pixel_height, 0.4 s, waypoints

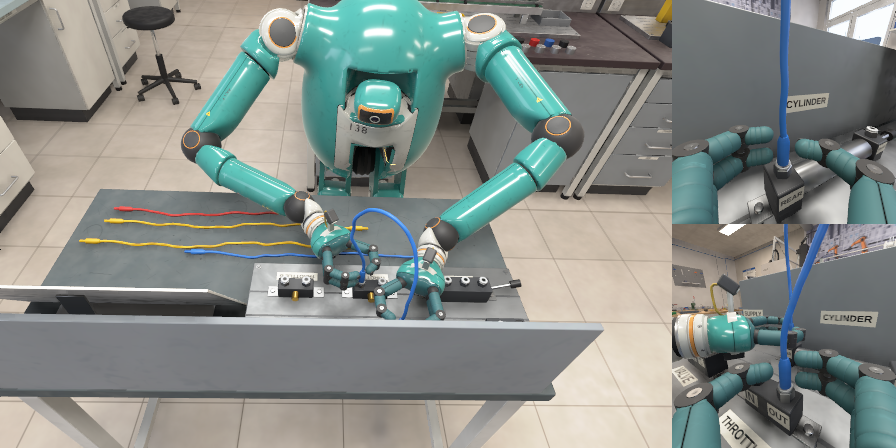R 87 623 472, 59 1 -81, -81 -2 -59, 20, tips 0 -19 130, 12 18 131, -12 18 131. L 138 613 361, -46 7 -89, -89 2 46, 20, tips 0 19 129, 12 -18 131, -12 -18 131. Base. Camera 704, 3 71 70, 100 -5 0

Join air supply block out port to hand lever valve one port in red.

R324237115513483511501t500499500i500500500m500501500 L399272126515519492501t500501501i500500500m500500501 B500500500
